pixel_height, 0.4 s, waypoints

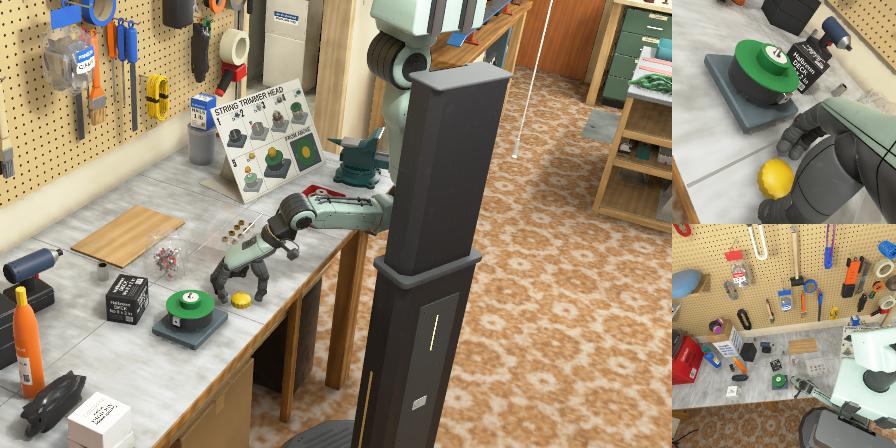R -123 1101 1512, 0 100 0, -100 0 -10, 63, tips 20 15 149, 31 97 150, 8 98 149, -14 48 80. Base. Camera 1128, 5 50 86, 100 -10 0

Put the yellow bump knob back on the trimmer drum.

R241297019500500500498t500502500i500500500m500498500r500500500 B500500500
